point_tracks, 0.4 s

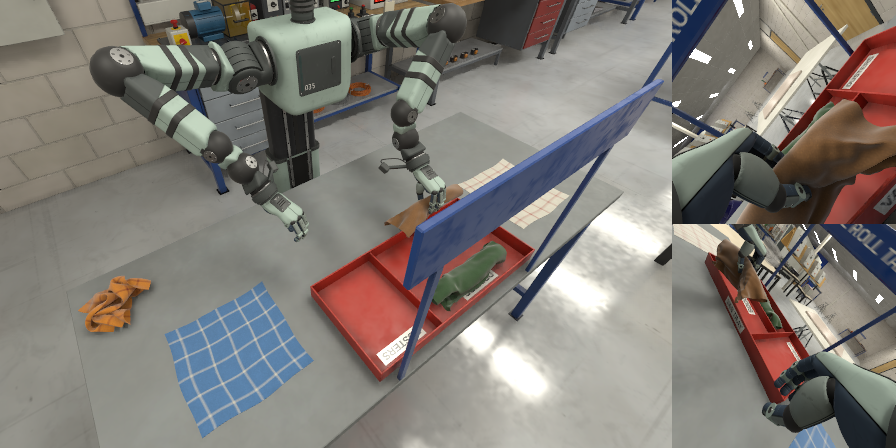R -100 16 862, 12 68 72, 85 31 -43, 21, tips 13 23 104, 17 56 105, 3 56 106, -11 56 102. L 256 -41 932, 16 82 55, -55 -39 74, 17, tips 14 -14 105, 15 -45 106, 3 -43 106, -10 -40 103. Base. Camera 770, -1 -69 -72
0: (284.8, 194.2, 0.775)
1: (289.0, 226.9, 0.870)
2: (301.9, 232.1, 0.853)
3: (0.013, 0.023, 0.104)
4: (0.017, 0.056, 0.105)
5: (0.003, 0.056, 0.106)
6: (-0.011, 0.056, 0.102)
10: (428.5, 168.0, 0.866)
11: (423.8, 205.6, 0.945)
12: (434.1, 210.4, 0.918)
13: (0.014, -0.014, 0.105)
14: (0.015, -0.045, 0.106)
15: (0.003, -0.043, 0.106)
16: (-0.010, -0.040, 0.103)
base: (0.000, 0.000, 0.000)

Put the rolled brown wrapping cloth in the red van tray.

0: (284.8, 194.3, 0.775)
1: (289.0, 227.0, 0.870)
2: (301.9, 232.1, 0.853)
3: (0.013, 0.022, 0.104)
10: (440.8, 175.9, 0.843)
11: (438.8, 216.0, 0.912)
12: (445.5, 218.8, 0.895)
13: (0.014, -0.035, 0.100)
14: (0.016, -0.032, 0.101)
15: (0.004, -0.037, 0.103)
16: (-0.010, -0.037, 0.101)
